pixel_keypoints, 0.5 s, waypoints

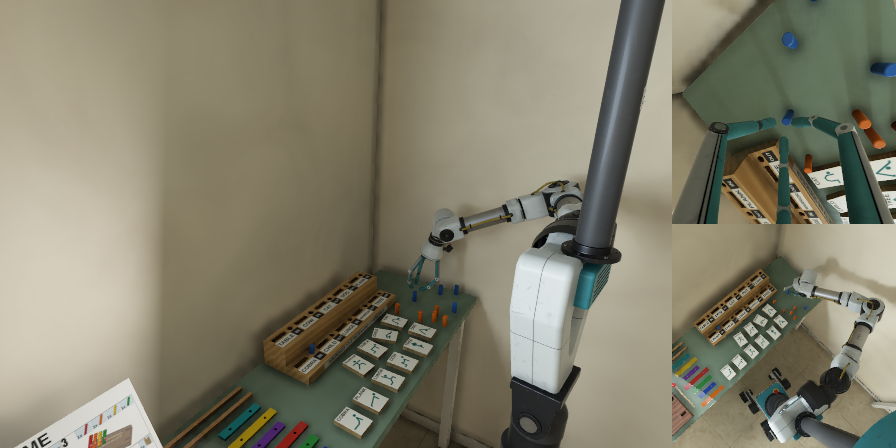R 308 235 1585, -24 84 49, -9 48 -87, 27, tips 0 -20 200, 17 10 200, -18 10 200. Base. Camera 847, 0 -94 -35

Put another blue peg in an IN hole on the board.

R589561505577593503578602509t500502500i499500500m501499500 B500500500
